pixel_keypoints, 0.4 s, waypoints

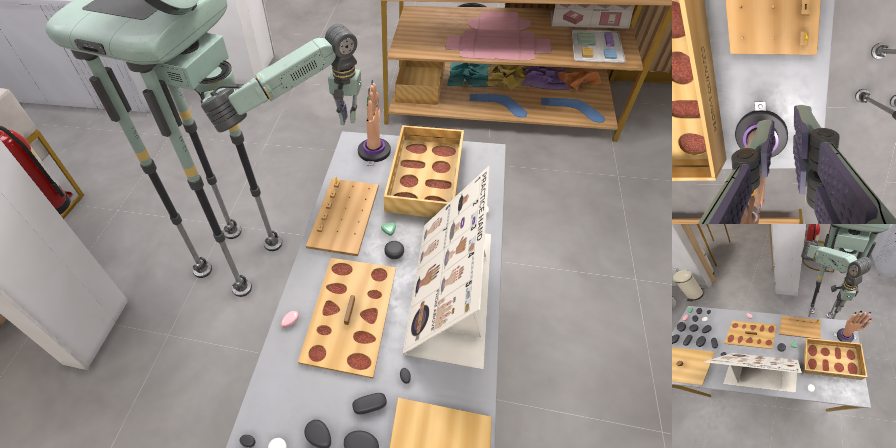R 37 -326 1463, 10 64 76, -96 -13 24, 16. Base. Camera 1125, -10 -65 -75

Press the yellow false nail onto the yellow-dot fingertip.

R495367546505413543493411543 B500500500
